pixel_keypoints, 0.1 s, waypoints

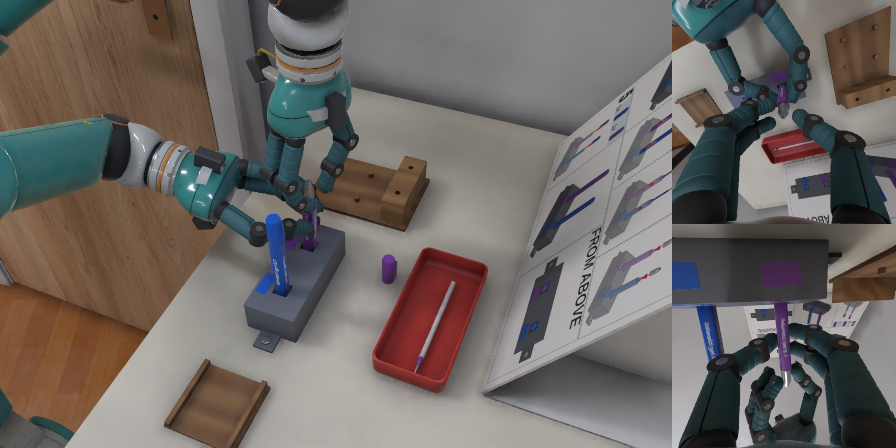R -35 -6 779, 94 34 -3, 28 -70 66, 8, tips 0 -13 145, 12 11 146, -12 11 146. L -24 -39 738, 0 71 71, 73 -48 48, 17, tips 0 18 145, 12 -17 147, -12 -16 147. Camera 638, -3 -69 -72

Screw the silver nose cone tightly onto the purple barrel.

R372436500468500503474482497t500516493i500490496m500487494 L477299507481427509476457502t500500500i500499500m500500500
